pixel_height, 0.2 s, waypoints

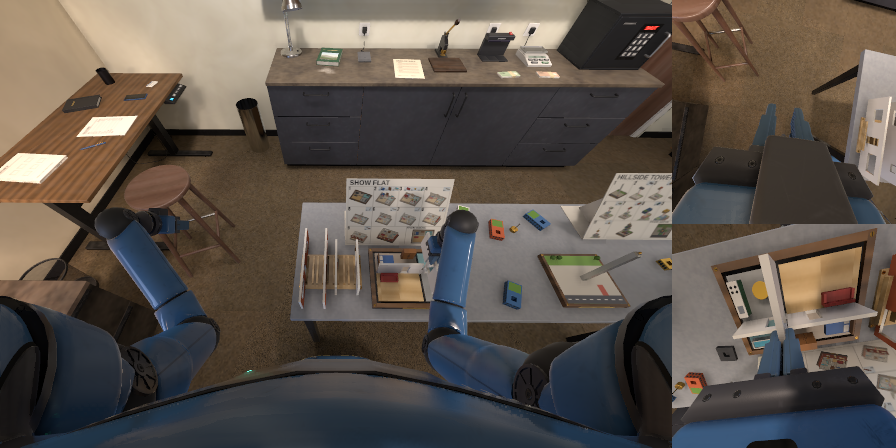R 339 765 367, 0 100 0, -100 0 0, 7. L -501 650 433, 0 84 54, 100 0 -1, 24. Base. Head 0 56. Camera 951, 0 83 56, 100 0 0

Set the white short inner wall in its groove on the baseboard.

R433259184500500500493 L179224302 B500500500
